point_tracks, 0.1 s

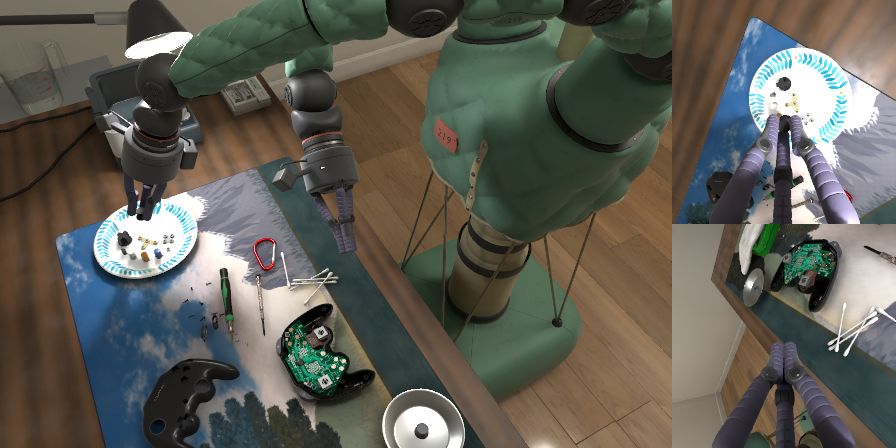R 18 33 853, 24 97 -6, -94 24 25, 2. L -312 -26 900, -36 67 65, 8 -67 73, 15. Camera 1520, 0 -64 -77
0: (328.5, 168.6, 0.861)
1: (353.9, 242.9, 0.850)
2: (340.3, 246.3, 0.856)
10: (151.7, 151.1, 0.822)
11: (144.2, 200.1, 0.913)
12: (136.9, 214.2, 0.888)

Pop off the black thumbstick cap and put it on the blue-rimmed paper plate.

0: (328.5, 168.7, 0.860)
1: (353.4, 243.1, 0.850)
2: (340.9, 246.3, 0.855)
10: (158.5, 156.1, 0.860)
11: (148.8, 204.6, 0.947)
12: (144.4, 212.4, 0.932)
